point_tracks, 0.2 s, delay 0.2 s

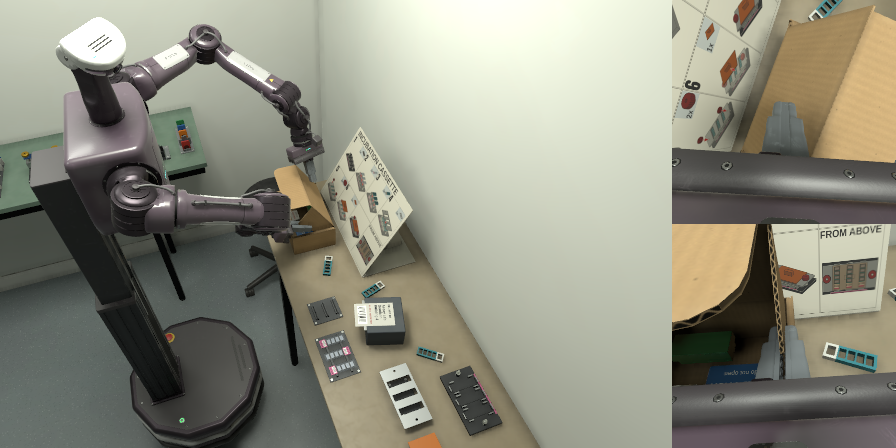R -93 10 1686, 87 6 50, 32 71 -63, 2. L -77 -152 1703, 22 85 47, -82 42 -38, 0. Base. Camera 2236, 0 -67 -75
0: (272.0, 224.2, 1.627)
1: (305.3, 223.8, 1.693)
2: (307.3, 228.7, 1.679)
10: (302.4, 142.7, 1.646)
11: (308.9, 177.9, 1.699)
12: (314.0, 175.5, 1.707)
base: (0.000, 0.000, 0.000)

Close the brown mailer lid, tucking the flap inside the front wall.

0: (271.9, 224.3, 1.627)
1: (305.3, 223.8, 1.693)
2: (307.1, 228.5, 1.679)
10: (301.4, 150.5, 1.669)
11: (307.9, 185.0, 1.722)
12: (313.0, 182.6, 1.730)
